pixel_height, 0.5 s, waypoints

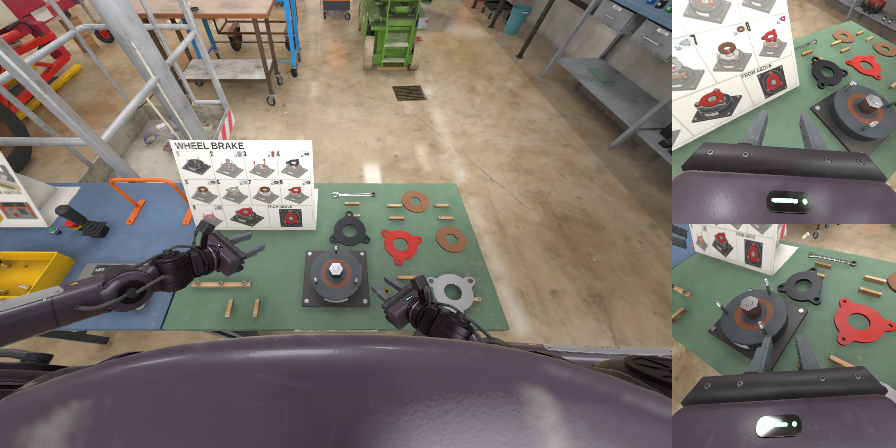R 122 606 197, -45 61 65, 83 2 56, 33. L -228 571 307, 50 59 64, 79 0 -62, 46. Base. Head 0 57. Camera 709, 0 84 54, 100 0 0

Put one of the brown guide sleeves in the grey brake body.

R393292074493519493499 L253241137 B500500500 E499500
